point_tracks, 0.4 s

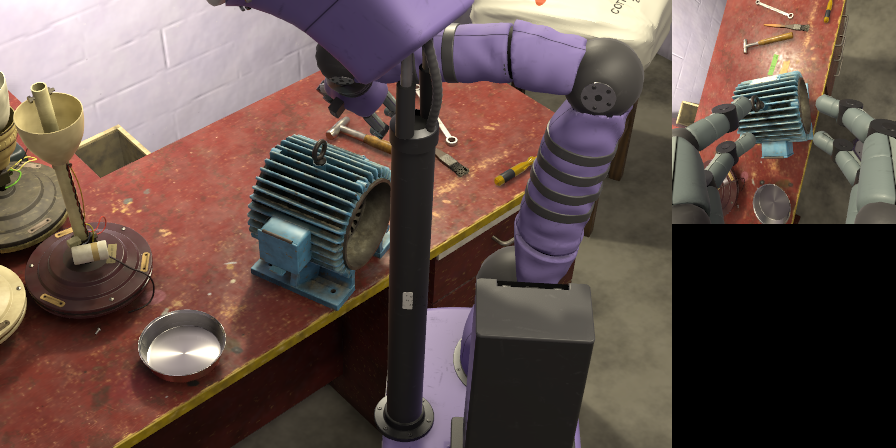R 42 -179 1715, 12 17 98, 79 58 -20, 54, tips 18 -35 147, 18 35 147, -18 35 147, -18 -35 147. Camera 1485, -2 -73 -68
0: (353.9, 83.1, 1.598)
1: (343.0, 92.5, 1.723)
2: (381.6, 119.7, 1.708)
3: (0.018, -0.035, 0.147)
4: (0.018, 0.035, 0.147)
5: (-0.018, 0.035, 0.147)
6: (-0.018, -0.035, 0.147)

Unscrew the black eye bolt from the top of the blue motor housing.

0: (322.1, 71.7, 1.693)
1: (316.0, 95.5, 1.816)
2: (352.6, 118.0, 1.792)
6: (-0.018, -0.036, 0.147)
